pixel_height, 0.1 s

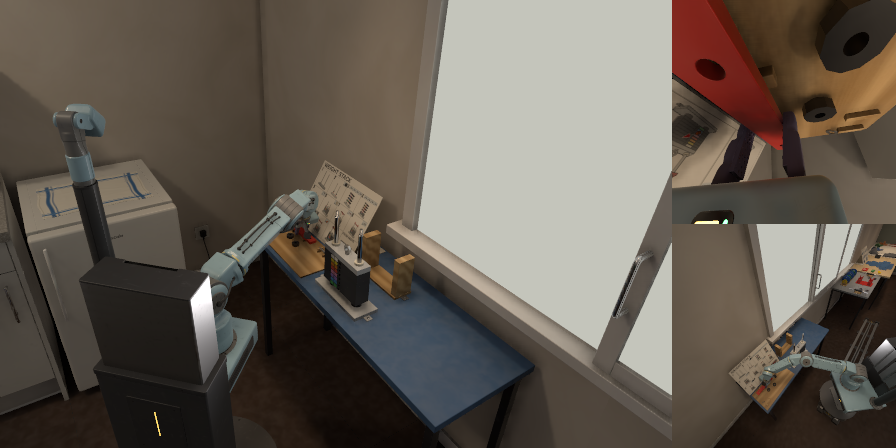R -129 1078 1774, -20 93 30, -84 -1 -55, 33. Base. Camera 1108, 2 50 86, 100 -3 0

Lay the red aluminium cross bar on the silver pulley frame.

R297230030500500500499 B500500500
